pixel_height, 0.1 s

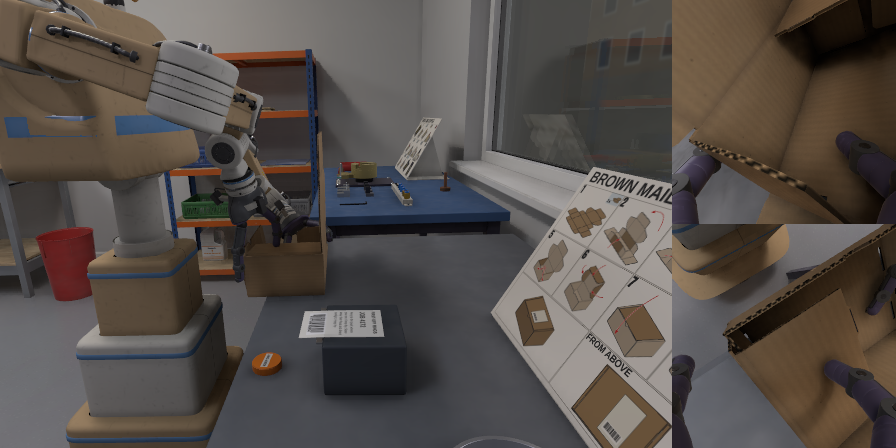R -158 274 807, 15 95 28, 50 -32 81, 103, tips 0 -79 144, 0 40 146. L -65 326 984, 53 33 -78, -80 49 -34, 76, tips 0 50 146, 0 -43 148. Base. Camera 364, -1 26 97, 100 3 0

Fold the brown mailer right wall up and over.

R267254085505484480499t500499500i500499500 L312249032502500500508t500512499i500503500 B500500500
